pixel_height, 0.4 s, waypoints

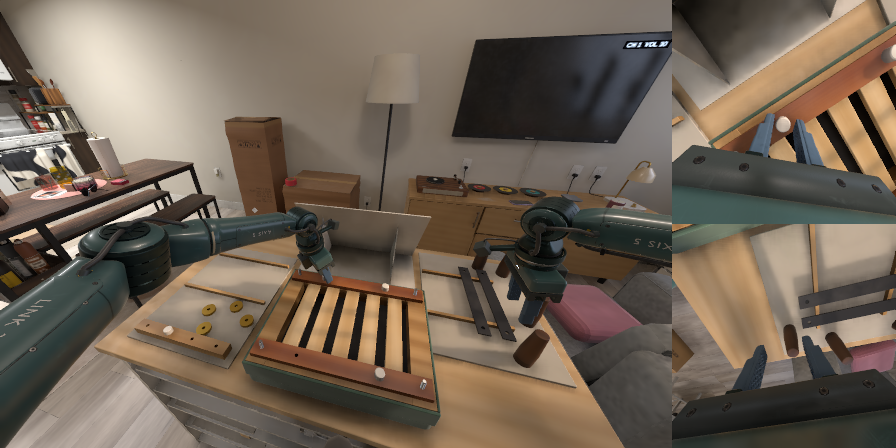R 385 390 313, 15 99 -4, 25 0 97, 50. L -31 467 485, 24 96 16, 52 1 -85, 28. Base. Camera 582, 0 52 86, 100 0 0

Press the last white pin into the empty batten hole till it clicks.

R518305191 L315267147501500500505 B500500500
